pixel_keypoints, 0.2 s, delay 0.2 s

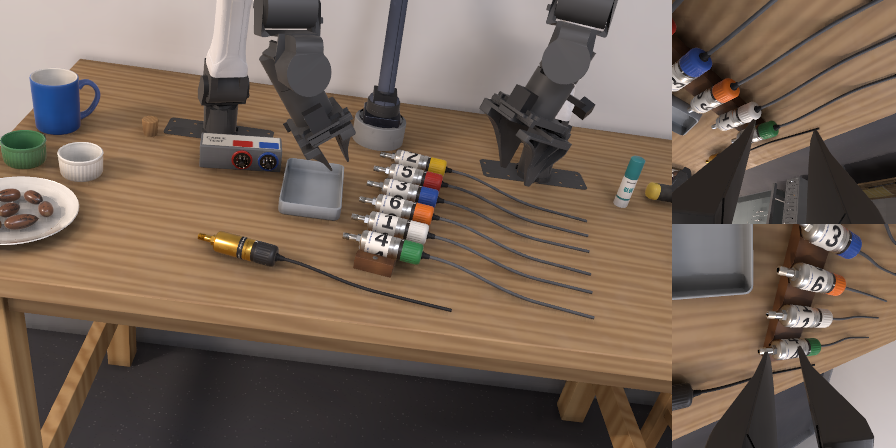R 0 -96 1077, 44 78 45, 87 -48 -2, 25. L 268 -80 1073, -44 82 37, 51 57 -65, 49. Camera 637, 13 -83 -55

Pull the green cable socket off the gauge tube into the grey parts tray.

R470325487493447473508422501 L691377453634486461631448475
